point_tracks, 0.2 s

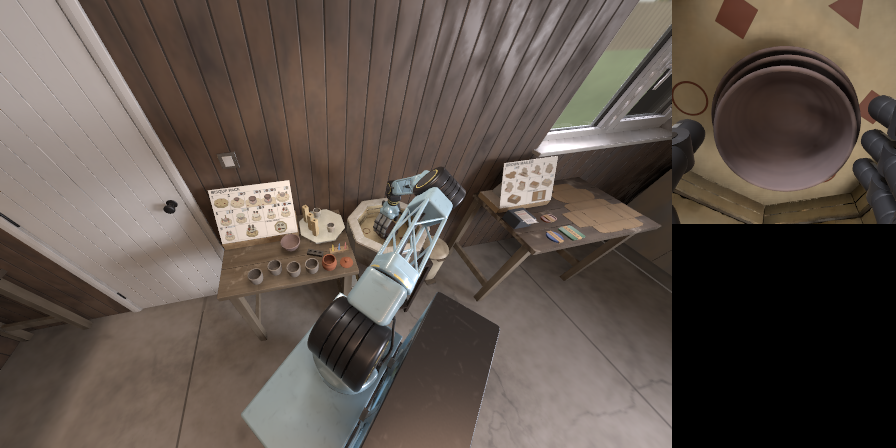R 312 5 1351, 1 69 73, -74 49 -46, 132, tips 0 -79 176, 30 76 178, 0 77 178, -30 76 179. Base. Head -52 46. Camera 1032, 0 -69 -72
0: (390.1, 209.3, 1.264)
1: (394.5, 217.7, 1.386)
2: (378.5, 230.2, 1.317)
3: (0.000, -0.079, 0.176)
4: (0.030, 0.076, 0.178)
5: (0.000, 0.077, 0.178)
6: (-0.030, 0.076, 0.179)
base: (0.000, 0.000, 0.000)
head: (-0.913, 0.803)

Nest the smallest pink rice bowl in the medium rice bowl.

0: (389.9, 207.7, 1.254)
1: (394.4, 216.4, 1.376)
2: (378.2, 228.8, 1.306)
4: (0.030, 0.076, 0.179)
5: (0.000, 0.076, 0.178)
